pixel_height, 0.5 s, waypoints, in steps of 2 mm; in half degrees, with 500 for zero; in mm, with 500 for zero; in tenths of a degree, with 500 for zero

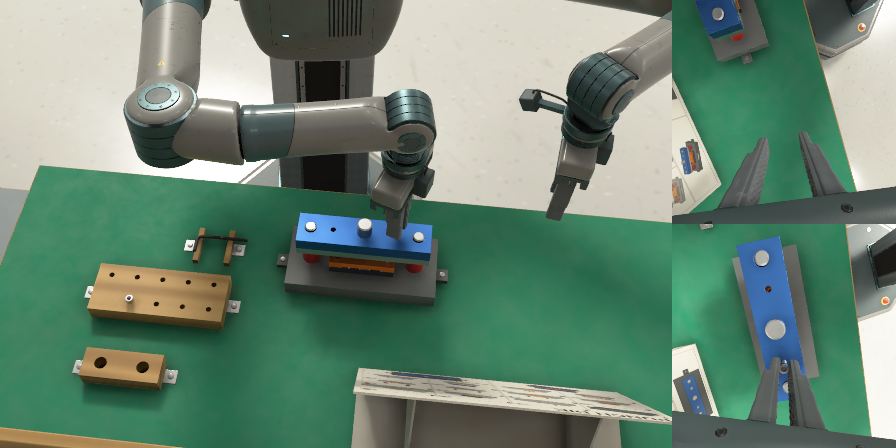R 99 1117 749, 0 100 0, 45 0 89, 12. L 350 1059 761, 0 100 0, 28 0 96, 41. Base. Camera 2117, 0 83 56, 100 0 0

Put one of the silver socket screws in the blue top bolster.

R395229494500500500488 L556199529 B500500500
